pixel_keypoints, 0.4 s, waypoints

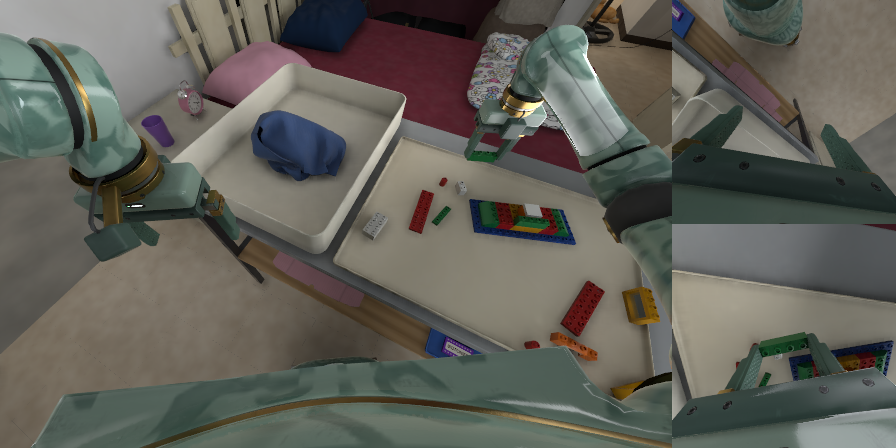R 356 -171 583, 1 50 86, 99 9 -7, 63. L -213 14 360, 0 51 86, -100 7 -4, 110. Base. Camera 512, 0 -51 -86

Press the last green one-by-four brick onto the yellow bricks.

R737369399675433417709437416 L299432499311518499400508500 B500500500
